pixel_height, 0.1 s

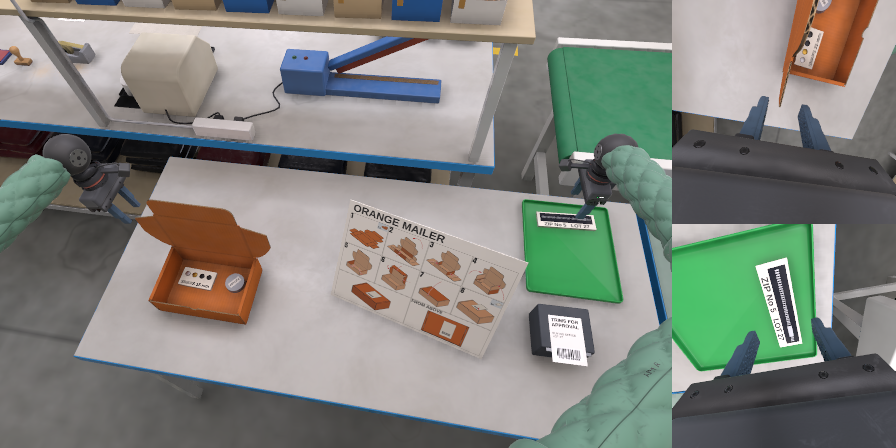R 607 1024 678, -1 100 0, 12 0 99, 70. L -574 883 604, 21 97 -6, -18 -2 -98, 41. Base. Camera 1125, -5 85 53, 100 6 0

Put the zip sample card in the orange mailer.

R574207075501500500500 L129210242 B500500500
